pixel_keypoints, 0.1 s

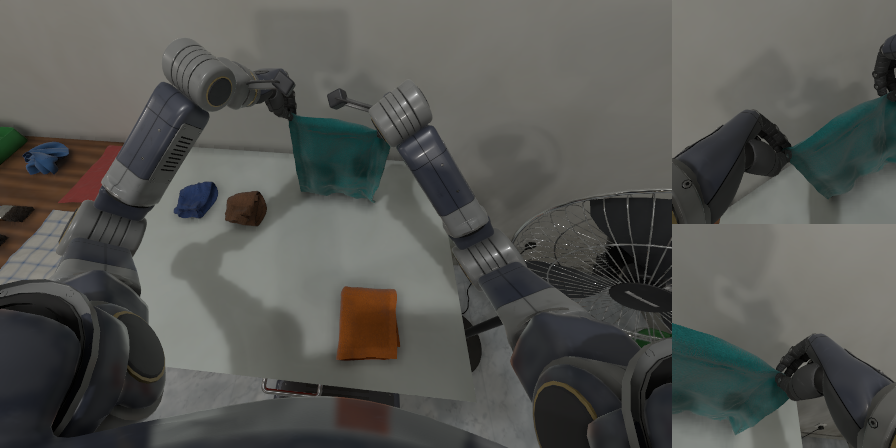R 107 -212 579, -2 24 97, 31 -92 24, 0, tips 17 44 122, 20 60 126, 4 56 125, -13 51 121, -28 53 110. L -103 -244 557, 20 30 93, -22 94 -25, 0, tips 15 -45 122, 19 -57 125, 4 -53 123, -13 -50 122, -28 -52 109. Base. Head 5 57. Camera 1431, 0 -54 -84

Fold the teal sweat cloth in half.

R558312501t502518492i499484494m501494497r500500500l500500500 L428273500t503481491i501516494m500504498r500499500l500500500 B500500500
